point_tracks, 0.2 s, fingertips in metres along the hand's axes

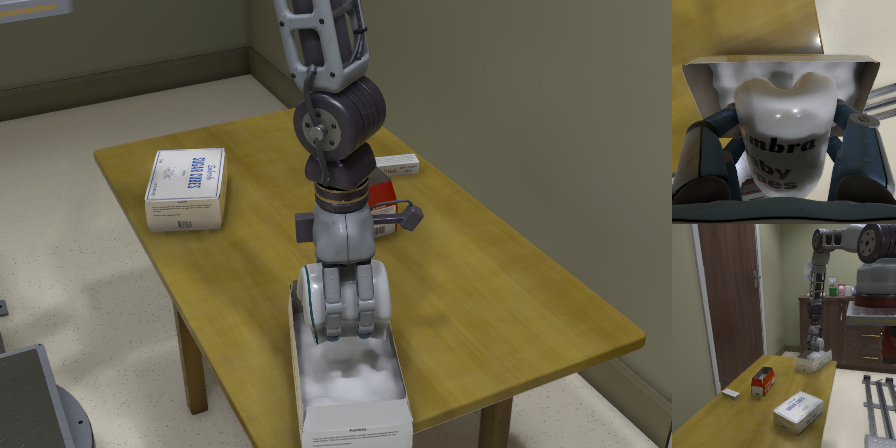R 10 102 1053, 2 86 52, 12 51 -85, 57, tips 18 -38 147, 18 36 147, -18 35 147, -18 -35 147. Camera 1307, -2 -85 -52
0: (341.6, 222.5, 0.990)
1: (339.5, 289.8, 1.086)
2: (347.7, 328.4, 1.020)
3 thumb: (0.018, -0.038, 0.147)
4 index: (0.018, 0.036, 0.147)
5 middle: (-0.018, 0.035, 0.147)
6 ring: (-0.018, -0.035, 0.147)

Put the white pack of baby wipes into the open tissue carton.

0: (342.2, 221.9, 0.990)
1: (340.8, 293.0, 1.079)
2: (347.3, 323.8, 1.026)
3 thumb: (0.018, -0.034, 0.146)
4 index: (0.018, 0.031, 0.146)
5 middle: (-0.018, 0.031, 0.147)
6 ring: (-0.018, -0.031, 0.147)
